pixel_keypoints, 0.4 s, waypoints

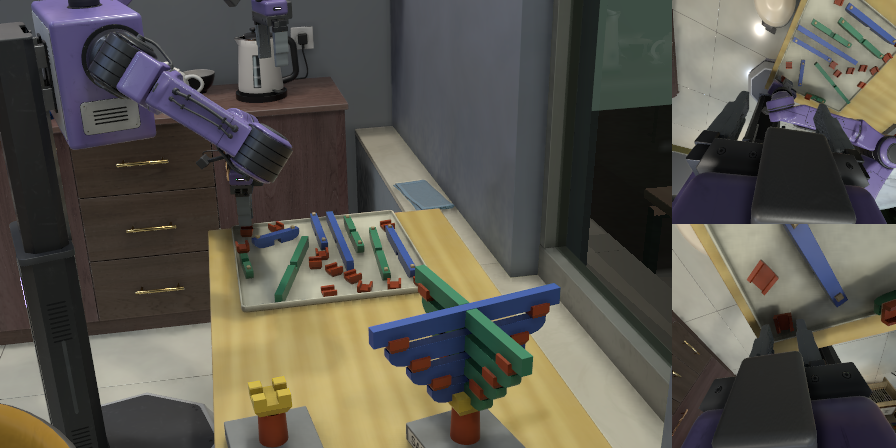R -205 -16 1929, 4 92 38, 2 38 -92, 35. L -137 -363 1836, 4 92 39, 41 34 -85, 94. Base. Camera 772, -4 -92 -39

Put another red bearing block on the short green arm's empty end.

R406431506411498505410511506 L432165500 B500500500
